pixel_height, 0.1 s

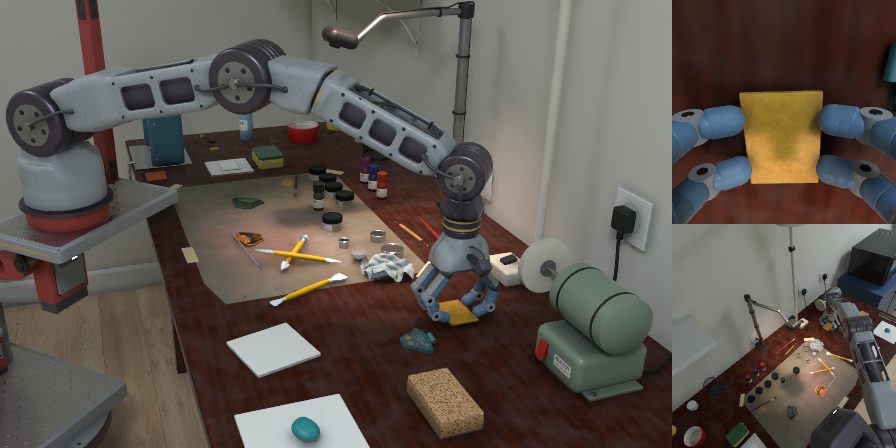R 198 640 1095, 0 100 0, -94 0 -34, 43, tips 18 -31 132, 18 28 130, -18 29 130, -18 -30 131. Base. Camera 648, 0 40 92, 100 0 0

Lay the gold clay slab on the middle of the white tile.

R455303026500500499485t500502499i500496499m500496499r500505498 B500500500
